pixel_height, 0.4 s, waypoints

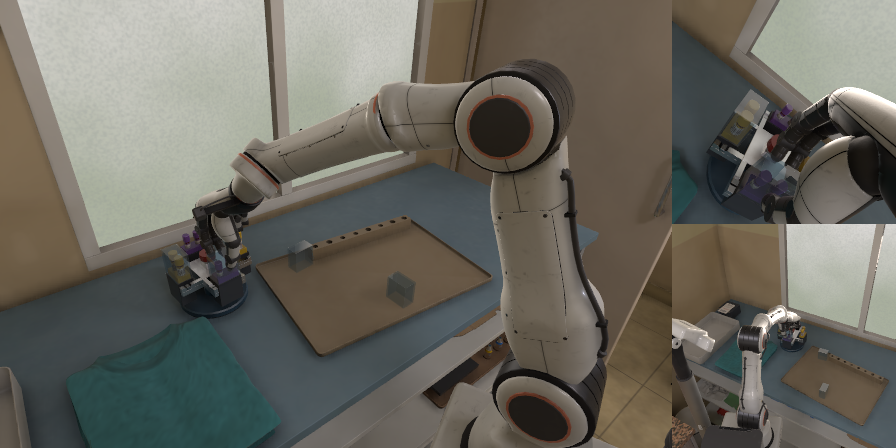R -239 544 764, -5 100 6, -67 -7 74, 40, tips 21 36 176, 34 97 178, 9 97 178, -14 58 87, -31 56 78. Base. Camera 709, 1 52 85, 100 -1 0

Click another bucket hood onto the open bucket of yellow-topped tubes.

R222249176500500500501t500500500i500500500r500500505l500500504 B500500500
